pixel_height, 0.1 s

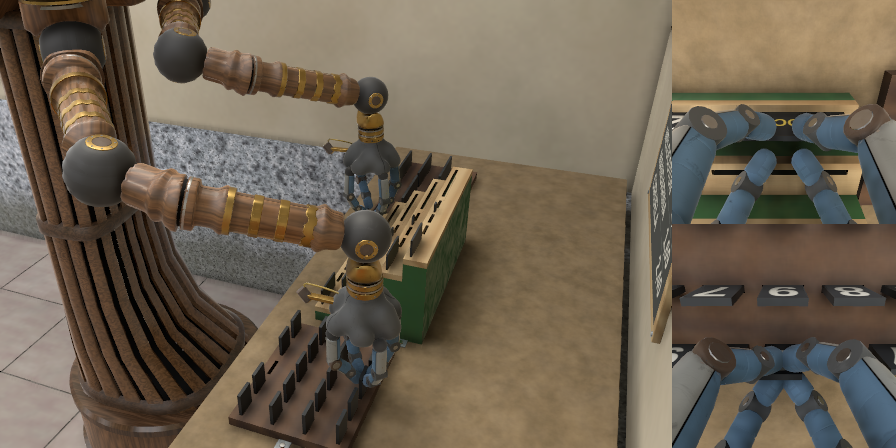R 37 822 874, 0 100 0, 92 0 40, 6, tips 0 -13 177, 12 -2 177, -2 13 177, -14 2 176. L 79 791 1415, 4 100 -2, -40 3 92, 28, tips 0 24 179, 23 0 178, 0 -24 178, -24 0 178. Base. Camera 880, -1 51 86, 100 1 0

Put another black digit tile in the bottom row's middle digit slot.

R363364075500500500494t500513492i481503488m503480488r519497488 L377195106500500500501t500501500i500500500m500500500r499500500 B500500500
